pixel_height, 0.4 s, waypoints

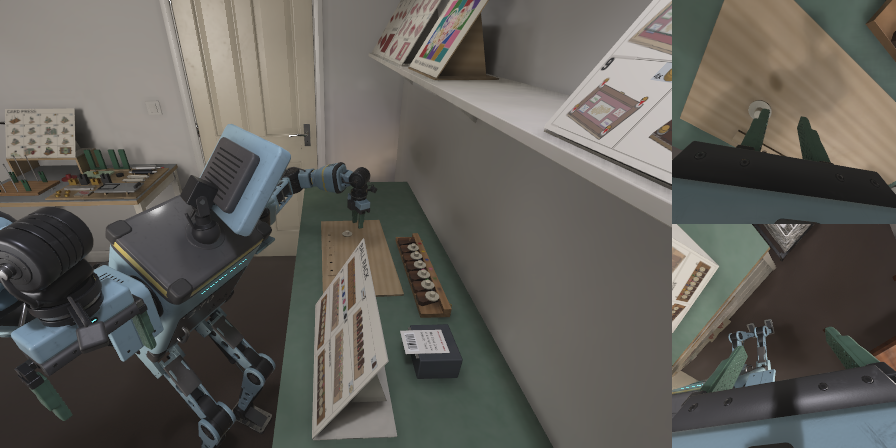R -318 408 292, 0 100 0, -47 0 -88, 110. L 90 709 1219, -1 100 2, 44 2 -90, 40. Base. Camera 793, 0 51 86, 100 0 0

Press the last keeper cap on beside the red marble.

R108371385 L346225056499501500500 B500499500
